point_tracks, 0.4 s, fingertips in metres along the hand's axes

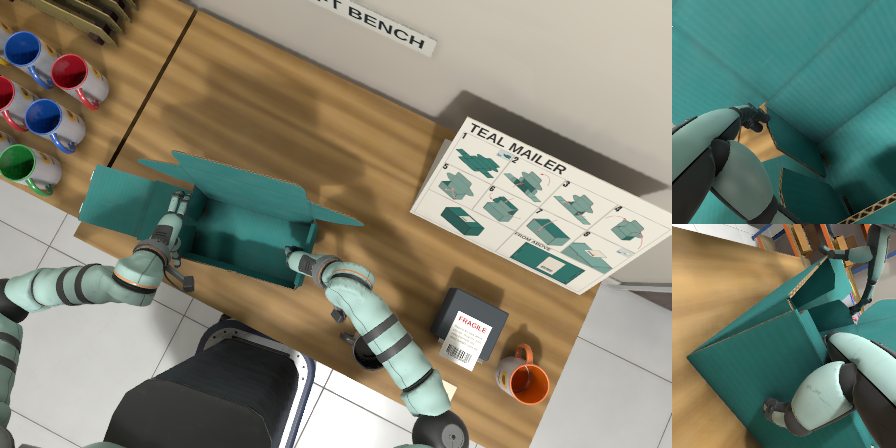R -65 69 1027, 4 -16 99, -96 -28 -1, 11, tips 13 29 102, 17 52 103, 4 53 103. L -314 13 994, 1 5 100, -11 99 -5, 81, tips 12 31 88, 18 -110 90, 3 -110 91. Base. Camera 1090, -1 -11 -99
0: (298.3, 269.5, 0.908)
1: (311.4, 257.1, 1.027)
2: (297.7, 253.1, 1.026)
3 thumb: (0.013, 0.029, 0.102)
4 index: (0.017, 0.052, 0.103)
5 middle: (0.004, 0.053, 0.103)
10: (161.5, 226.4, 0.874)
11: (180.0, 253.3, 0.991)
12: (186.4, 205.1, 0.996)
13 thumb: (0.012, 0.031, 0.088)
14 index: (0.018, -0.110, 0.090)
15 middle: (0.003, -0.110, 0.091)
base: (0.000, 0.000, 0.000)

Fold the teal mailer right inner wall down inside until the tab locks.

0: (296.4, 268.9, 0.912)
1: (309.8, 256.6, 1.030)
2: (300.8, 254.1, 1.031)
3 thumb: (0.016, 0.048, 0.095)
4 index: (0.017, 0.043, 0.101)
5 middle: (0.004, 0.046, 0.102)
10: (163.0, 226.4, 0.883)
11: (181.0, 253.5, 1.000)
12: (187.4, 205.7, 1.006)
13 thumb: (0.014, 0.030, 0.089)
14 index: (0.019, -0.102, 0.095)
15 middle: (0.003, -0.110, 0.092)
